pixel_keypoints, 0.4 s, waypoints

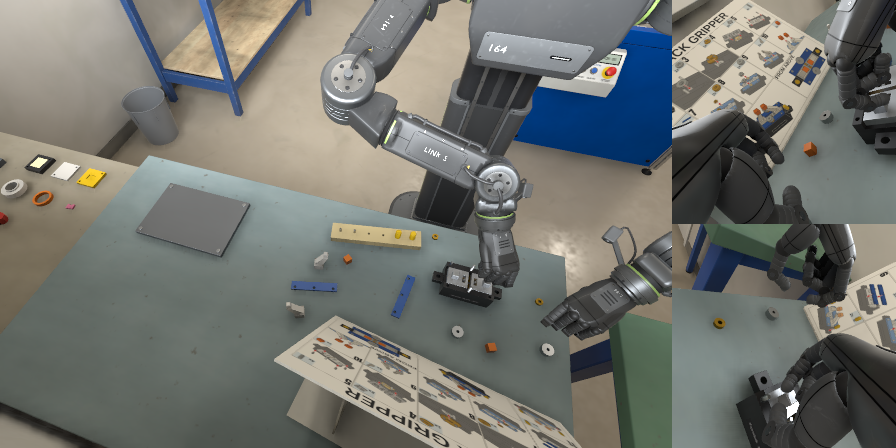R 302 95 674, 0 54 84, 25 81 -52, 5, tips 15 27 90, 15 52 92, 6 36 62, -8 33 55, -18 33 48. L 376 165 600, -20 58 79, 87 -26 42, 13, tips 14 -21 91, 14 -58 91, 5 -37 63, -8 -34 55, -18 -33 50. Base. Camera 677, -1 -54 -84

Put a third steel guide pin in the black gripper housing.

R587472524570515521580532520t500500500i499501500m500500500r500500500l500500502 L770595500t500500499i500501500m500500500r500500500l501500500 B500500500
